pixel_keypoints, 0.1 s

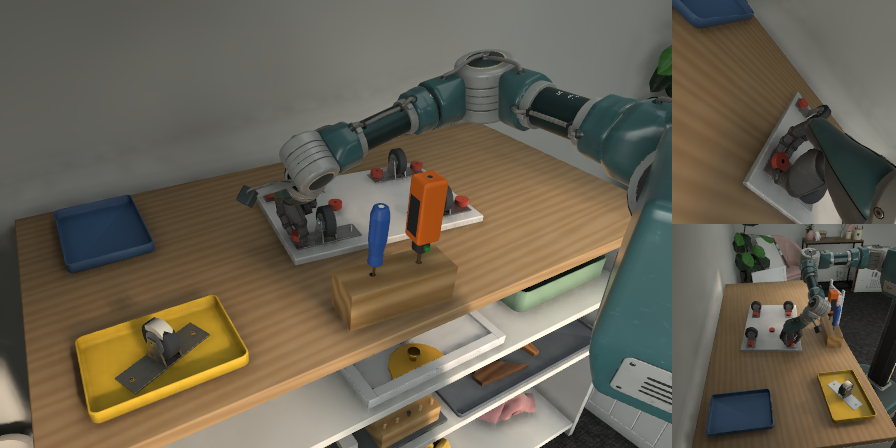R -69 17 936, 16 78 60, -46 -48 75, 21, tips 14 30 124, 24 66 124, 6 67 125, -10 41 58, -22 41 53. Base. Camera 557, 3 -84 -54

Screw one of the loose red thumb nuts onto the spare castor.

R446428510461518504462506496t501509498i499497500m500496499r500500499l500500500 B500500500
